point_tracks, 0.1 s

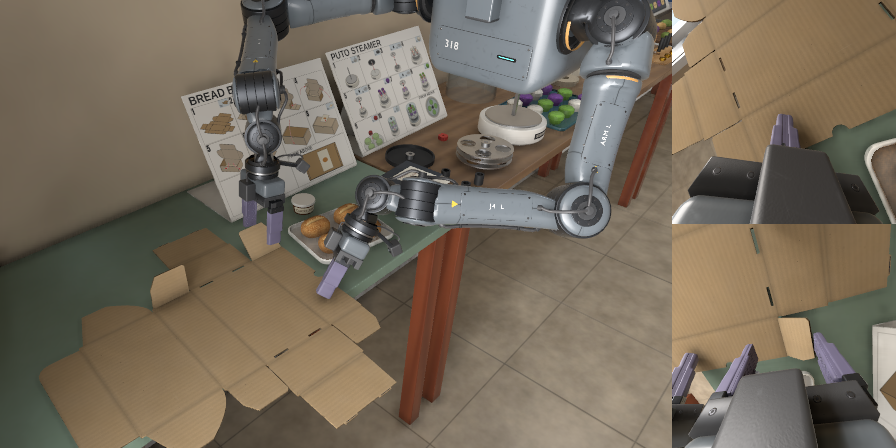R -156 10 1158, -8 89 45, -63 -39 67, 82. L -20 127 1068, -47 87 16, -12 -24 96, 0. Camera 1520, 1 -83 -56
0: (261.4, 174.6, 1.104)
1: (274.0, 238.0, 1.124)
2: (247.7, 218.5, 1.192)
10: (354.3, 235.1, 1.049)
11: (324.0, 287.0, 1.078)
12: (325.0, 290.7, 1.059)

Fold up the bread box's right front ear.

0: (254.7, 173.8, 1.121)
1: (268.2, 235.9, 1.141)
2: (243.0, 217.8, 1.209)
10: (354.5, 236.9, 1.052)
11: (324.4, 288.6, 1.081)
12: (325.4, 292.4, 1.062)
